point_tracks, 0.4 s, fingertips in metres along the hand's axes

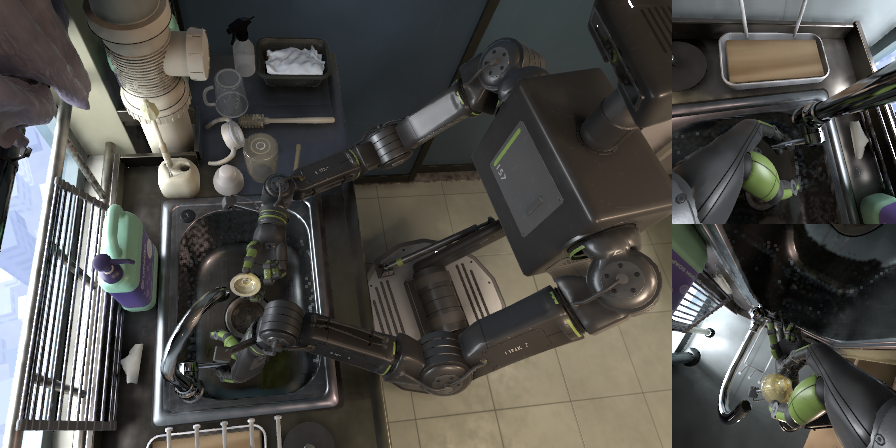R -163 107 900, -12 40 -91, 0 91 41, 36, tips 15 21 124, 23 73 125, 6 72 125, -10 42 56, -22 42 51. L -232 247 949, -72 -12 69, -7 -97 -24, 43, tips 15 -18 125, 23 -76 125, 7 -76 125, -10 -40 66, -21 -39 60. Base. Camera 1015, 10 -43 -89
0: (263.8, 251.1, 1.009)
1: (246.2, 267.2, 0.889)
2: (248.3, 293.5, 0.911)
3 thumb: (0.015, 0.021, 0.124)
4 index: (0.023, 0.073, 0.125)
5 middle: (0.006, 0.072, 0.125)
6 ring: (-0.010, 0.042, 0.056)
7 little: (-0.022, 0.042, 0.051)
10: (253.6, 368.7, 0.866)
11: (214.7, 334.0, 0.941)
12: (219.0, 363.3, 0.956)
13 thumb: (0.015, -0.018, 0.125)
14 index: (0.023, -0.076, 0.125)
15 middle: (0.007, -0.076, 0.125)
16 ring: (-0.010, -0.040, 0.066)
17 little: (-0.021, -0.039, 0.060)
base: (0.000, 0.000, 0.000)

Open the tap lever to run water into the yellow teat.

0: (255.3, 267.0, 1.004)
1: (229.9, 279.9, 0.886)
2: (233.2, 300.7, 0.897)
3 thumb: (0.016, 0.035, 0.120)
4 index: (0.023, 0.065, 0.124)
5 middle: (0.006, 0.065, 0.123)
6 ring: (-0.011, 0.041, 0.057)
10: (251.5, 367.7, 0.847)
11: (212.0, 332.4, 0.922)
12: (216.5, 362.4, 0.938)
14 index: (0.024, -0.075, 0.125)
